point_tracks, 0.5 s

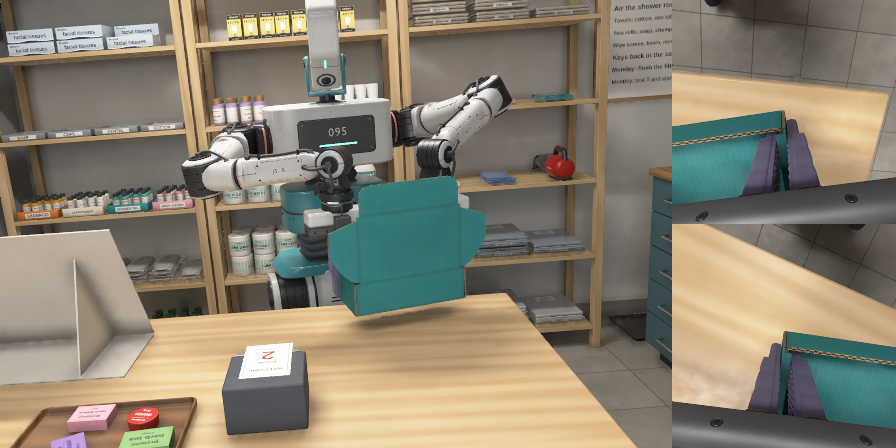R 11 131 1258, 5 97 24, 96 -11 25, 9. L 223 107 1315, 8 97 25, 96 -14 24, 9. Base. Camera 497, -7 -97 -23
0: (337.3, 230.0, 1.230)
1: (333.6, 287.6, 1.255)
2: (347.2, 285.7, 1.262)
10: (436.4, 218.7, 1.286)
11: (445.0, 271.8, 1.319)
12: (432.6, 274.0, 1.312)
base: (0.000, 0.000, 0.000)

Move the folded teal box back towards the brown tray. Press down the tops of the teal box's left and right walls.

0: (345.1, 257.5, 1.226)
1: (340.8, 314.8, 1.250)
2: (353.1, 313.2, 1.256)
10: (442.6, 245.3, 1.281)
11: (450.7, 298.2, 1.312)
12: (442.1, 300.0, 1.307)
